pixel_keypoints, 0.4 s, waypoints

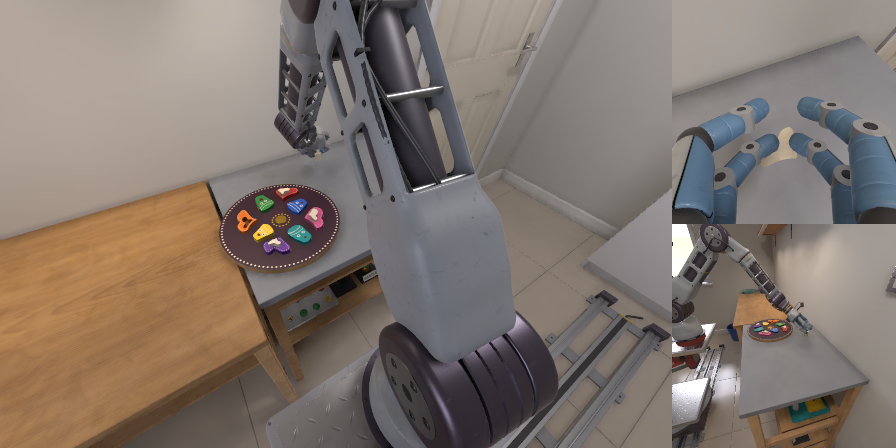R -64 -265 846, 13 -13 98, 98 -14 -15, 23, tips 18 -20 147, 18 19 147, -18 12 147, -18 -12 147. Camera 517, 0 -70 -72

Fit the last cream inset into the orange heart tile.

R461390420457402427467397438t500500500i500500500m500491496r500509496
